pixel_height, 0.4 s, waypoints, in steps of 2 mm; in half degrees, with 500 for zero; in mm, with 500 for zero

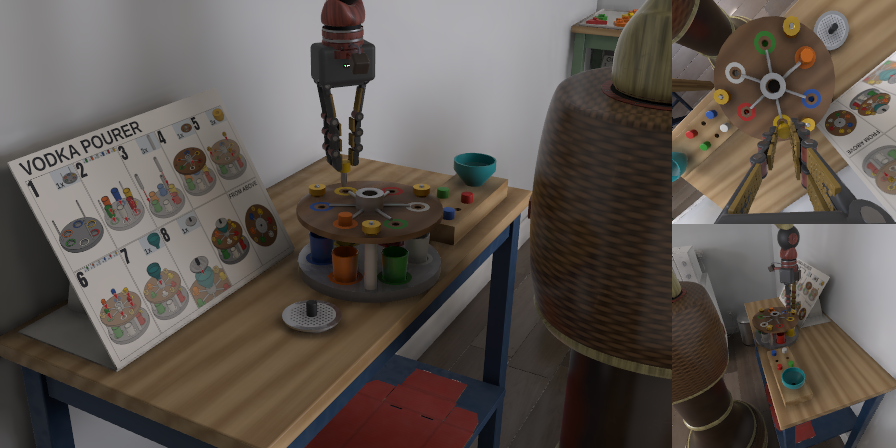R 11 454 1288, 1 100 0, -94 1 -34, 19. Camera 1448, 0 41 91, 100 1 0

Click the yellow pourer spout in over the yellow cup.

R344155495500500500491
